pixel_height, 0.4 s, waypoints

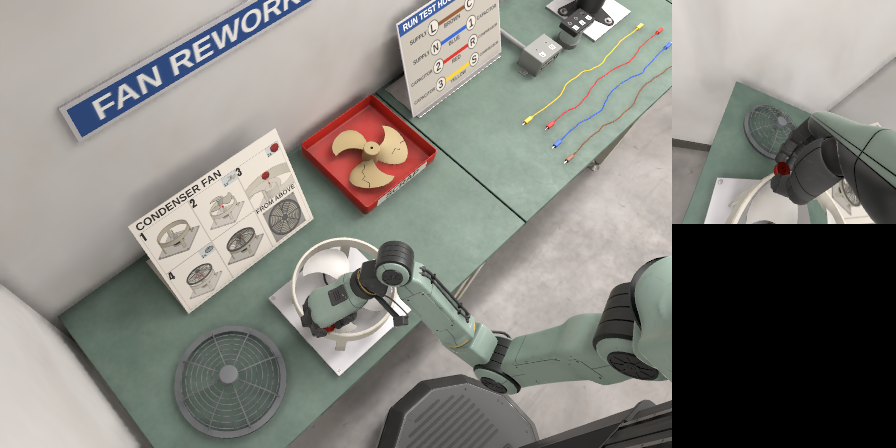R 49 1235 387, -1 100 0, -96 -1 -28, 18, tips 20 37 149, 28 75 150, 5 75 150, -16 70 146. Base. Camera 1406, 4 89 46, 100 -5 0

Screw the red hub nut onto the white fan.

R342288171500483499485t501515495i499490497m500495498r500500500 B500500500
